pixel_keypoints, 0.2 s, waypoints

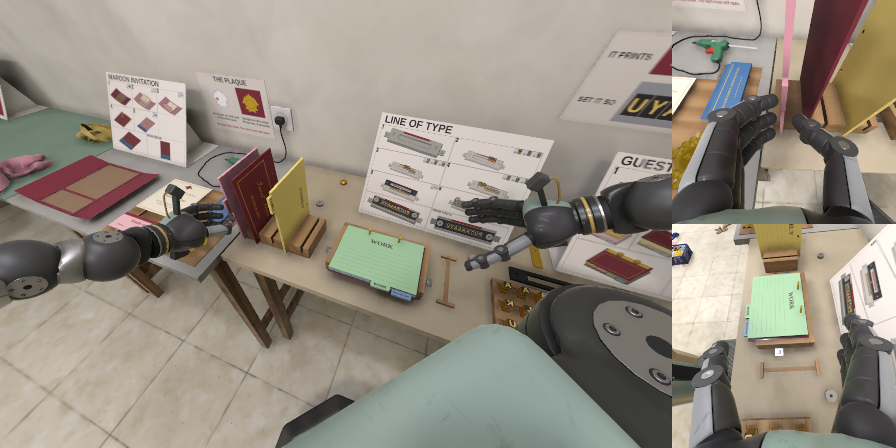R 276 22 474, -74 22 64, 36 -68 65, 126, tips 0 -75 145, 23 74 147, 0 74 147, -23 74 147. L -274 -13 573, 32 -26 91, 93 28 -24, 16, tips 0 18 145, 23 -15 146, 0 -16 146, -23 -16 147. Base. Head -26 46. Camera 533, 0 -69 -72

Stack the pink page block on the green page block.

R714495501 L348508529397489525387485522t500501500i500500500m500499500r500500500 B500500500 E501500
